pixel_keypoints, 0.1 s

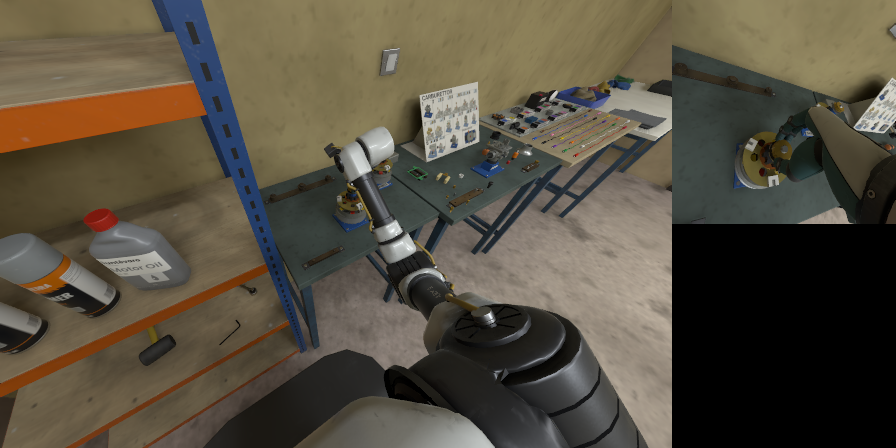R 53 -124 732, -9 68 73, -5 -73 68, 24, tips 11 27 124, 25 64 125, 8 68 125, -10 41 57, -22 42 52. Base. Head -31 46. Camera 611, 1 -68 -73

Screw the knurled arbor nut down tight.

R522392499516446508515438494t512539483i496482493m497477490r500500500l500500499 B500500500
